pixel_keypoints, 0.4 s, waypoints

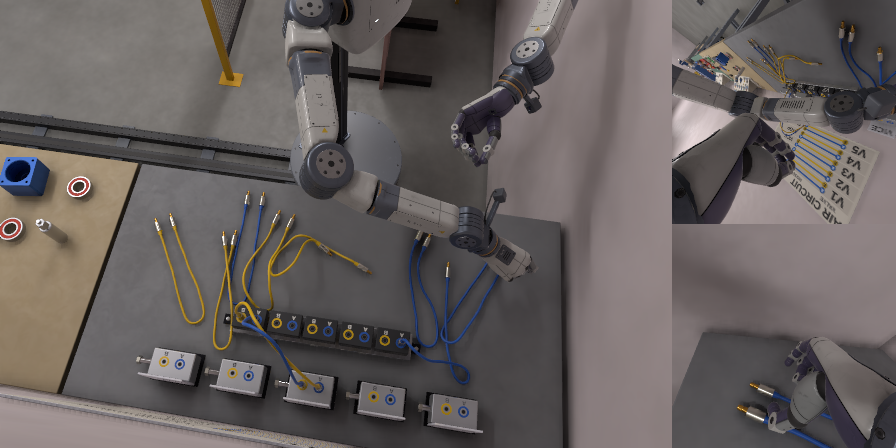R 422 88 1205, 29 21 93, 79 50 -35, 39, tips 15 10 118, 15 86 121, 6 43 74, -10 40 66, -22 39 60. L 276 -127 974, -15 90 -41, 85 -10 -52, 0, tips 15 -37 124, 21 -50 125, 4 -50 125, -13 -51 122, -27 -76 109. Base. Camera 1184, -1 -38 -92

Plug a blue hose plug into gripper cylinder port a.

R680539512668545510693565505t500494505i500503503m500500500r500500500l500500500 L642327500647400498634402502t501487496i499505498m500502498r500499500l500518500 B500500500
